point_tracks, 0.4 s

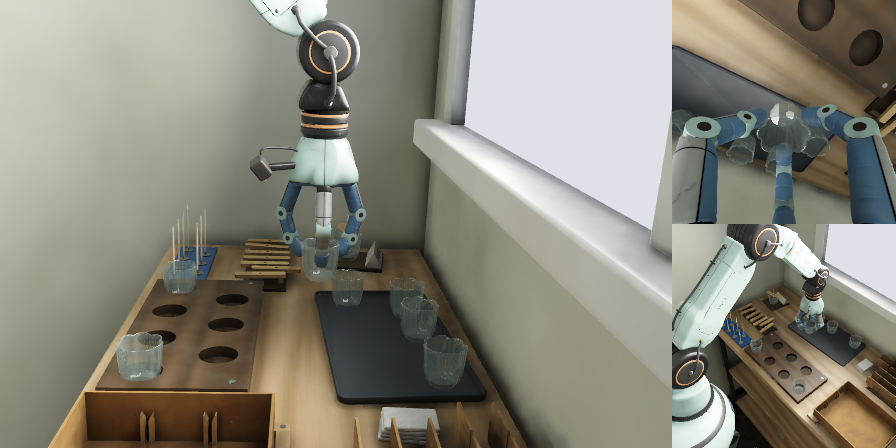R -20 33 913, -4 96 26, -5 -27 96, 42, tips 0 -29 146, 25 14 146, -25 14 146. Base. Camera 390, 4 -96 -26
0: (322.5, 157.6, 0.882)
1: (320.4, 256.0, 0.884)
2: (318.8, 241.7, 0.943)
3: (0.000, -0.029, 0.146)
4: (0.025, 0.014, 0.146)
5: (-0.025, 0.014, 0.146)
base: (0.000, 0.000, 0.000)

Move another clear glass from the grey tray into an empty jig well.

0: (252.7, 167.0, 0.852)
1: (250.4, 266.7, 0.861)
2: (252.7, 255.0, 0.906)
3: (0.000, -0.019, 0.143)
4: (0.013, 0.006, 0.141)
5: (-0.013, 0.008, 0.141)
